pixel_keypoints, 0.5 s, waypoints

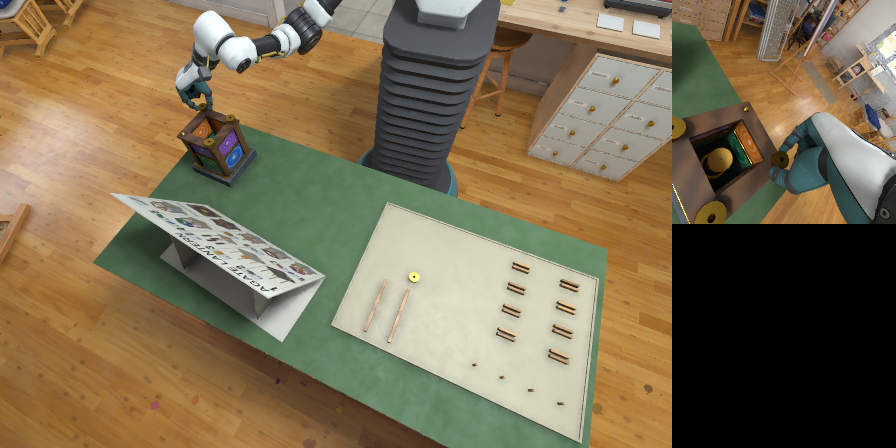R -377 -333 931, 4 45 89, -100 6 2, 10, tips 17 29 125, 16 65 125, 7 44 69, -10 42 61, -22 41 55. Base. Camera 823, -4 -47 -88

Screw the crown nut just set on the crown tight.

R347268500370323500362324500t484502499i515498500m500500499r500500499l501500500 B500500500
